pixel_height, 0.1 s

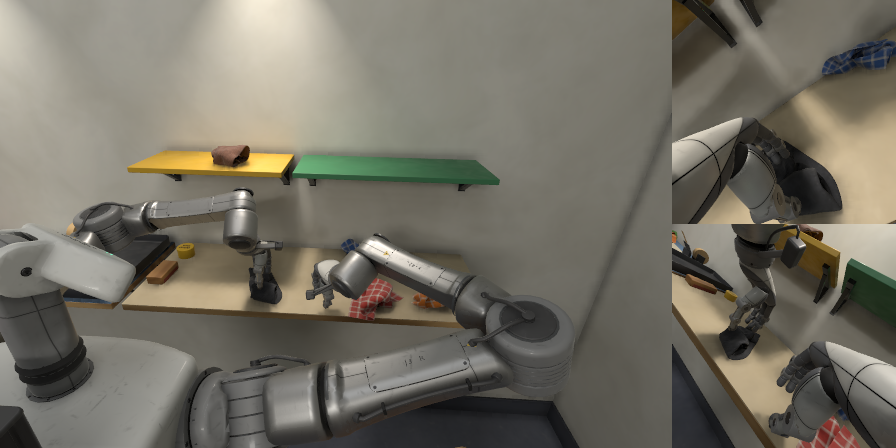R -26 554 743, -9 95 29, -30 -31 90, 38, tips 14 24 134, 25 78 136, 6 78 135, -11 79 131. L -200 555 829, 1 100 2, 1 2 -100, 56, tips 13 -15 134, 25 -87 136, 6 -87 135, -11 -87 131. Base. Camera 622, 1 42 91, 100 -2 0

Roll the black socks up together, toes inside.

R321294068500500500499t500501500i500500500m500500500 L262276065501502500503t499503500i500497500m500497500r500496500 B500500500
